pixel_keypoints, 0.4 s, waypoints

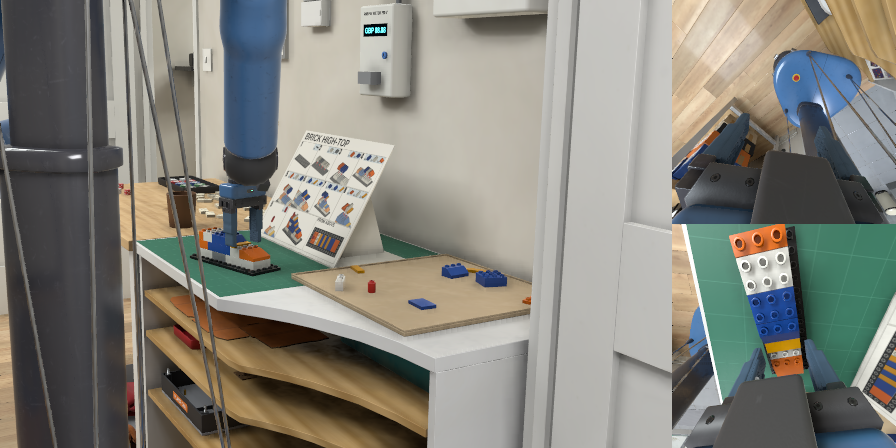R -202 31 1827, -1 98 19, 70 -13 70, 58. L -520 46 1552, -3 99 11, 93 6 -35, 94. Base. Camera 451, 1 -98 -19

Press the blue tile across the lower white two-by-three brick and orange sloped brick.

R420430484404516486435509481 L220439500246539500196532500 B500500500
